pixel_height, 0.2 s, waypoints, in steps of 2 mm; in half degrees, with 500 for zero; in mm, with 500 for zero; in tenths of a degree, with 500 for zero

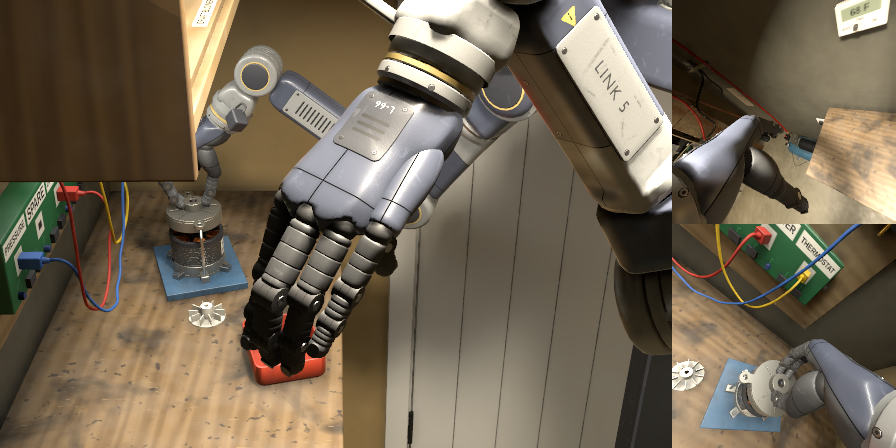R -230 683 1323, 0 100 0, -100 0 -2, 23, tips 16 27 124, 24 65 125, 6 66 125, -10 42 56, -22 42 51. L -7 326 496, -7 100 6, 66 1 75, 96, tips 15 12 123, 21 -106 124, 4 -106 125, -13 -107 122, -28 -104 102. Base. Camera 1678, 0 48 88, 100 0 0

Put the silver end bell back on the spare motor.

R192200495500499499485t503526491i498487496m499486495r500499501l500500500 L326295676499500500500 B500500500
